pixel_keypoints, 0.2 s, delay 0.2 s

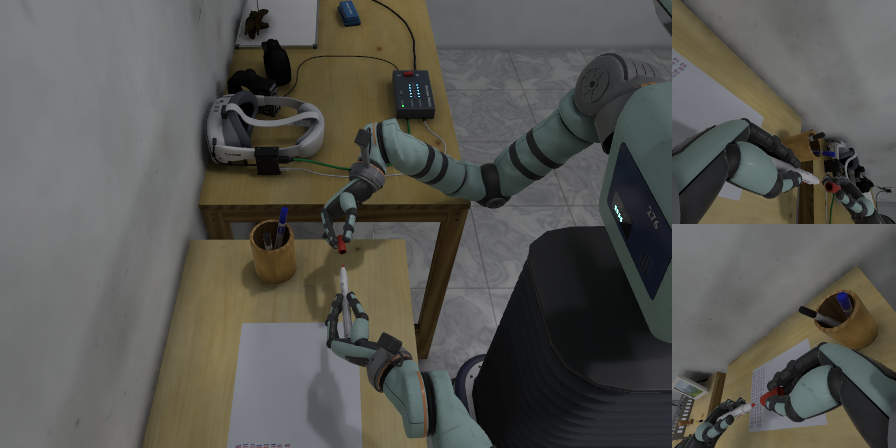R 8 25 857, 4 78 -62, -81 39 43, 3, tips 13 30 105, 21 45 106, 5 46 105. L 14 116 785, -6 -77 63, 82 -40 -42, 4, tips 13 -30 104, 20 -44 105, 6 -48 106. Camera 843, -1 -65 -76

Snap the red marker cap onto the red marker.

R502446488510527491500533489t502513495i497491497m500495498 L515728500514611501503617499t501488496i498505498m499509496
